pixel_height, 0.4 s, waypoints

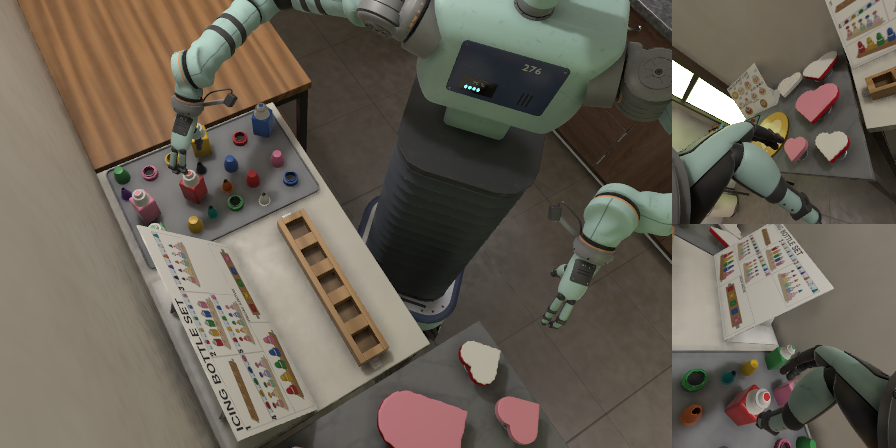R -254 980 629, 1 100 0, -39 0 -92, 55, tips 13 6 105, 18 73 105, 4 75 105. L 458 893 299, 0 100 0, 31 0 95, 81, tips 13 10 103, 18 -89 104, 3 -90 105. Base. Camera 1137, 6 90 44, 100 -7 0

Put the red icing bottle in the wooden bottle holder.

R186167129500500501499t500500500i500499500m500498500 L550297244500500500500 B500500500
